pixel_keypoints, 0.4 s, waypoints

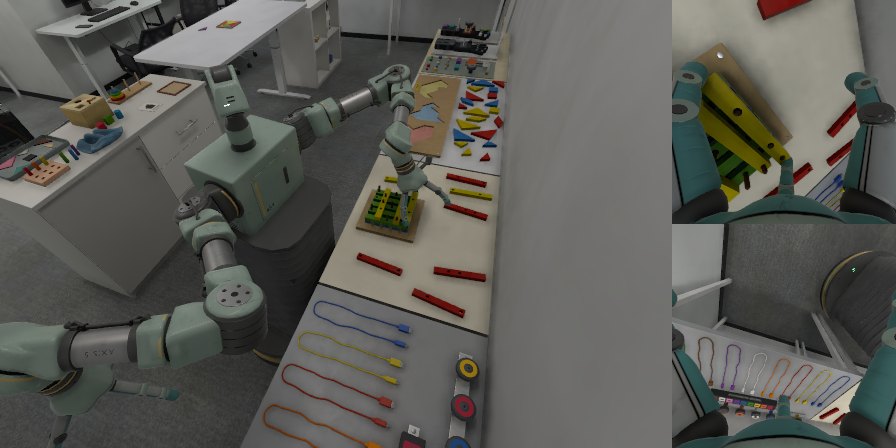R -410 330 593, 5 65 75, 49 -67 55, 142, tips 0 -108 127, 96 55 129, -96 55 129. L 285 -62 1031, 48 69 54, 80 -10 -59, 142, tips 0 79 147, 82 -41 141, -79 -40 143. Base. Camera 838, -5 -66 -75

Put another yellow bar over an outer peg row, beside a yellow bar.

R242731500244824500319700500t500499499i500500500m500500500 L571433510609469509562479509t500501499i484503506m516503506 B500500500
